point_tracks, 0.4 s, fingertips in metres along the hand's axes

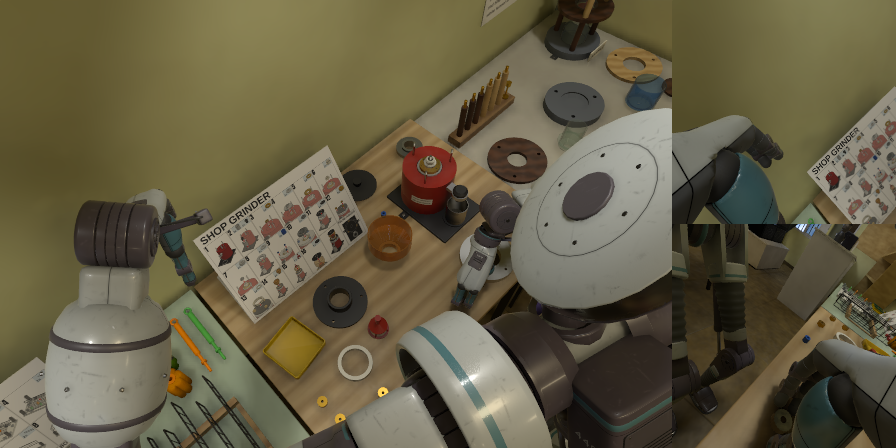R 355 180 1257, 9 53 84, -61 70 -38, 34, tips 21 31 153, 34 85 155, 9 86 155. L -281 36 833, 9 53 85, 45 74 -51, 119, tips 21 14 152, 30 -130 154, 6 -130 154. Base. Camera 1208, -9 -53 -85
0: (476.5, 270.6, 1.156)
1: (474.1, 283.1, 1.267)
2: (463.8, 298.5, 1.247)
3 thumb: (0.021, 0.031, 0.153)
4 index: (0.034, 0.085, 0.155)
5 middle: (0.009, 0.086, 0.155)
10: (146.1, 205.2, 0.731)
11: (186.7, 274.6, 0.798)
12: (164.4, 214.7, 0.868)
13 thumb: (0.021, 0.014, 0.152)
14 index: (0.030, -0.130, 0.154)
15 middle: (0.006, -0.130, 0.154)
base: (0.000, 0.000, 0.000)

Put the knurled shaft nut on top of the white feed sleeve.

0: (476.3, 271.1, 1.157)
1: (472.8, 285.3, 1.267)
2: (464.8, 297.3, 1.251)
3 thumb: (0.021, 0.038, 0.153)
4 index: (0.034, 0.081, 0.155)
5 middle: (0.009, 0.080, 0.155)
10: (146.2, 205.2, 0.732)
11: (186.8, 274.6, 0.798)
12: (164.5, 214.7, 0.868)
